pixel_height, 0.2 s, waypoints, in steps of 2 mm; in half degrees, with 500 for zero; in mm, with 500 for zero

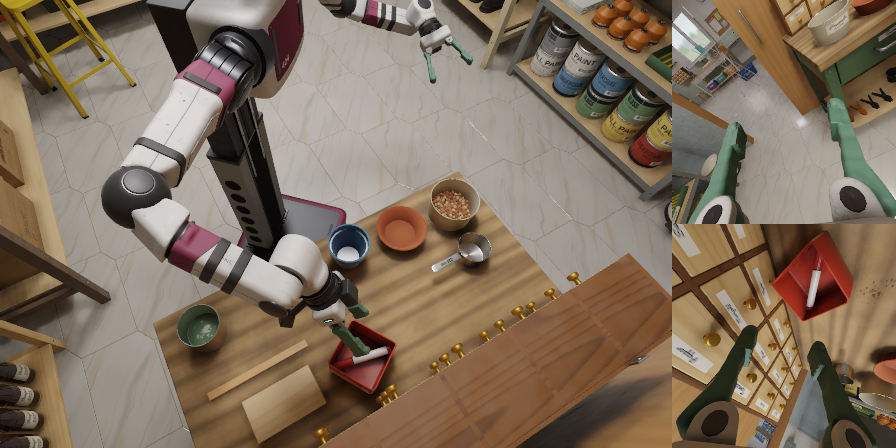R 37 738 171, 50 81 -31, 4 34 94, 64. L 332 838 953, 41 31 -86, -90 31 -32, 100. Camera 1831, -1 88 47, 100 1 0

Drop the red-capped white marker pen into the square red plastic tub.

R359328548500499500536 L450069497500500500500
